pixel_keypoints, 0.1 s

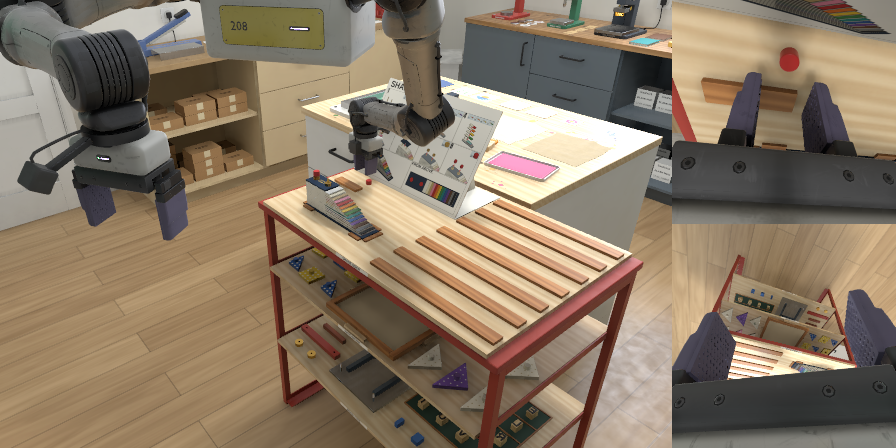R -236 -8 655, 3 86 51, -94 -15 31, 94. L 87 -166 1638, 3 86 51, 61 39 -69, 37. Base. Camera 757, -3 -86 -51

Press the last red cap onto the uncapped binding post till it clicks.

R278344500 L528357500534419500522410500 B500500500
